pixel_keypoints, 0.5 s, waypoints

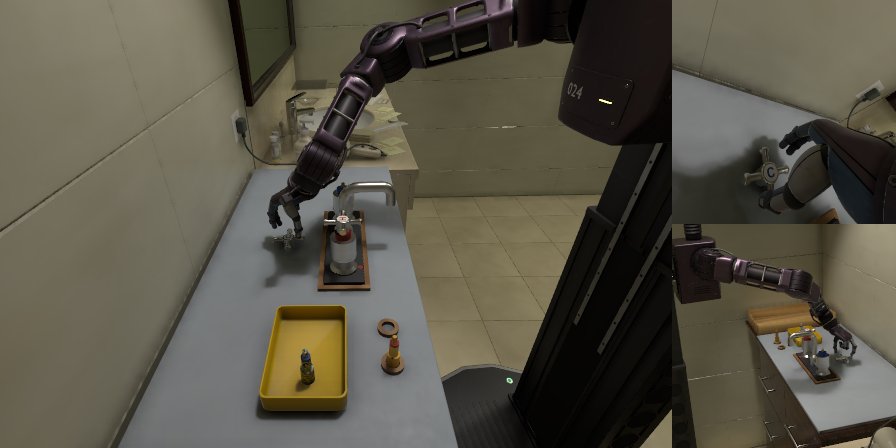R -108 9 803, 3 84 54, -74 -34 57, 57, tips 13 5 105, 20 74 106, 5 74 105, -8 34 55, -18 33 50. Base. Camera 1321, -3 -84 -54

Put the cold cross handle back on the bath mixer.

R446452524461531528443515518t500510500i499493500m500493500r500500499l499500500 B500500500
